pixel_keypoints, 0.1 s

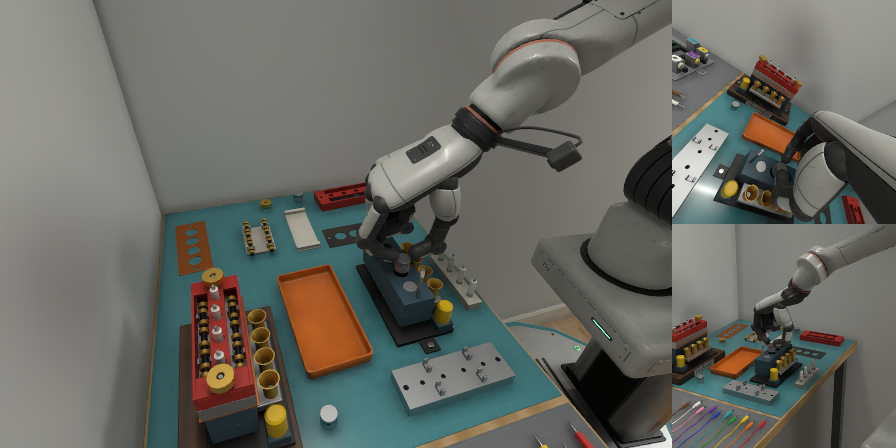R 96 51 555, -1 81 59, -99 7 -12, 4, tips 24 48 155, 25 82 157, 9 64 90, -15 61 80, -32 59 72. Base. Camera 462, 1 -81 -59

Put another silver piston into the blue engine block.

R574449502569551501557554502t501511495i502490495m500499501r500500500l501500500 B500500500
